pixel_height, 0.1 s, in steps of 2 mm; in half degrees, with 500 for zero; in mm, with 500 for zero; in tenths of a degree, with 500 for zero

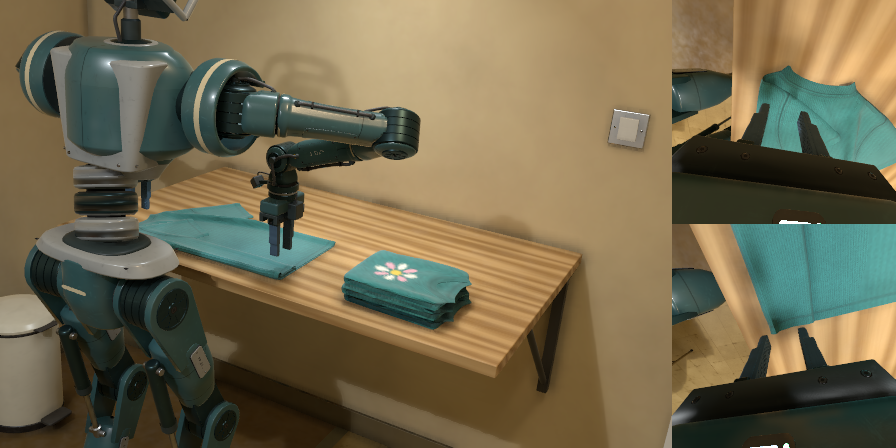R -76 671 1635, 1 100 0, 50 -1 87, 40. L -445 676 1850, -1 100 1, 49 0 87, 40. Base. Camera 1544, 2 35 94, 100 -7 0

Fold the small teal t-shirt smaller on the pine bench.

R288240439501500500500 L152200437500500500497 B500500500
